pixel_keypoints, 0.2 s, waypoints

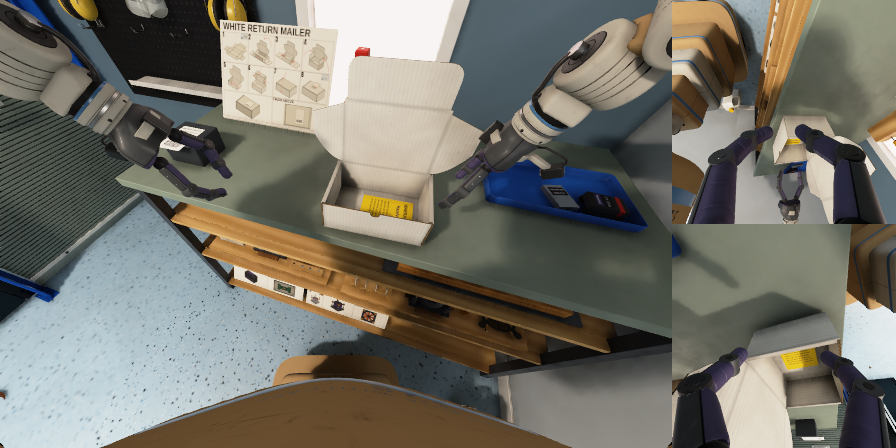R 238 -74 452, -26 41 87, -58 65 -49, 85, tips 0 -51 146, 0 51 147. L -206 -77 402, 51 41 75, -1 -87 49, 25, tips 0 21 146, 0 -20 146. Base. Head 0 52. Camera 434, 0 -62 -79

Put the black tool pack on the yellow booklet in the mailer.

R727394472675434478646472503t500500500i500501500 L308364501388423497382448504t500500500i500500500 B500500500
